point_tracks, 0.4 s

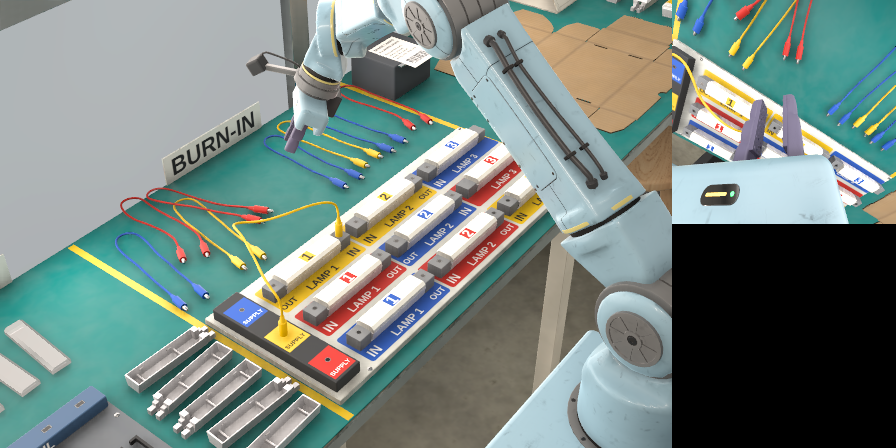R -68 -136 1475, -40 75 52, -7 -59 80, 20. Base. Camera 1750, -4 -79 -61
0: (321.6, 69.7, 1.413)
1: (291.3, 141.6, 1.459)
2: (290.4, 128.1, 1.491)
base: (0.000, 0.000, 0.000)

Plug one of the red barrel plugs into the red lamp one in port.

0: (288.0, 87.7, 1.441)
1: (271.3, 158.7, 1.499)
2: (276.3, 145.0, 1.530)
